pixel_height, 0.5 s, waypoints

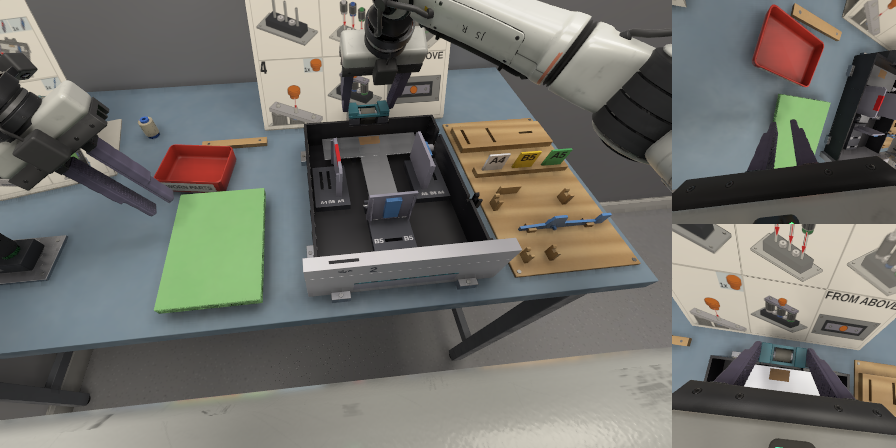R 66 365 547, -5 90 42, 99 0 11, 83. L -277 359 287, 42 90 5, 81 -40 43, 24. Base. Head -6 56. Camera 444, 0 83 56, 100 0 0

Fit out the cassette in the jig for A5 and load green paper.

R366108062500499500490 L155199084
